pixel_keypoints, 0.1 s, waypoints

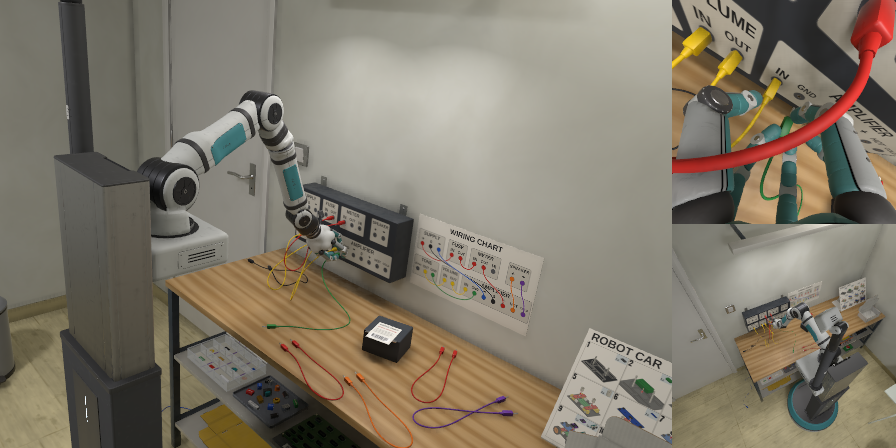R -6 107 1944, 45 54 71, 47 54 -70, 52, tips 0 -53 146, 26 -9 146, 21 30 146, 1 12 145, -7 -9 145. Base. Camera 1688, 9 -94 -34

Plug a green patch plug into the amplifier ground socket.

R483515504496535501503548506t500500500i500500500m500500500r497488495l506512495 B500499500
